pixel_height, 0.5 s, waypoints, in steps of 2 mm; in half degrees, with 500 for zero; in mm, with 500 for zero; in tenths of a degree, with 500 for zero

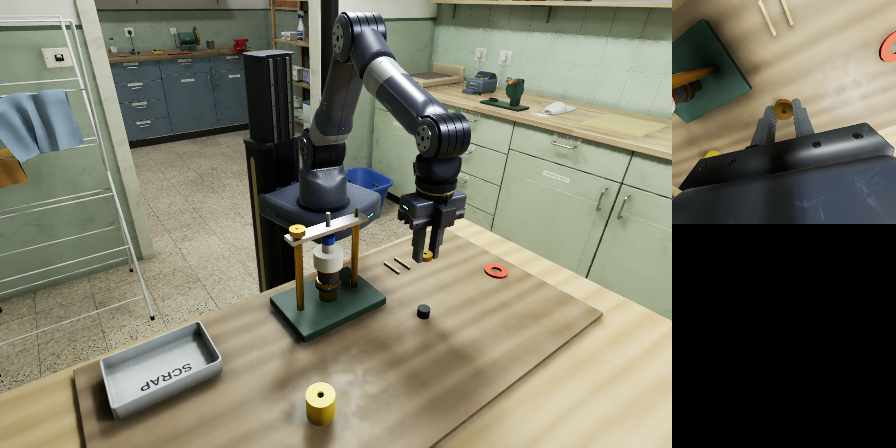R 171 414 643, -1 100 0, 91 0 42, 25. Base. Camera 1360, 0 48 88, 100 -1 0

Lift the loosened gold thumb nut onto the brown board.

R440280444500541499492 B500500500
